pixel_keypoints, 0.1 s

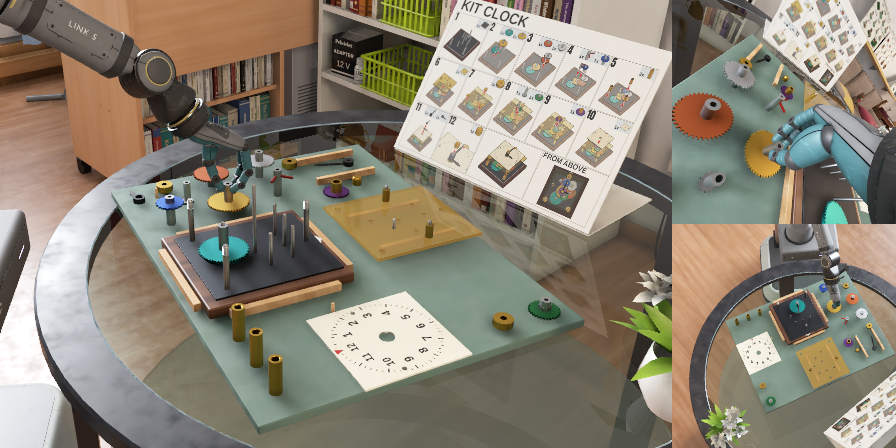R -167 -62 1307, -2 87 49, 98 -8 19, 7, tips 13 28 104, 20 49 105, 5 47 106. Base. Camera 649, 3 -87 -49

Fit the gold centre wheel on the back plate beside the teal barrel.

R388330500385439501397437499t501509497i499498499m499496499
